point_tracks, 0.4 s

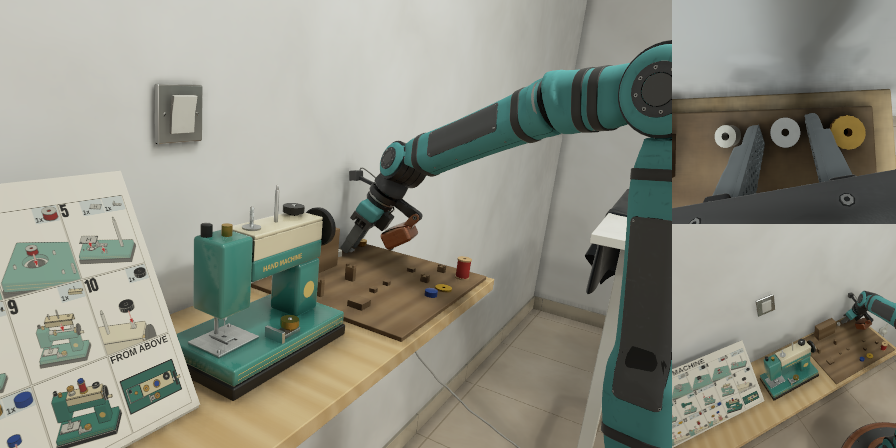R 34 46 1277, -50 76 41, 41 -21 89, 38. Base. Camera 405, 7 -96 -27
0: (377.6, 201.9, 1.228)
1: (344.7, 246.3, 1.251)
2: (354.6, 240.1, 1.303)
base: (0.000, 0.000, 0.000)

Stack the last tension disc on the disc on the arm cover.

0: (377.6, 202.0, 1.228)
1: (346.6, 245.2, 1.261)
2: (352.7, 241.3, 1.293)
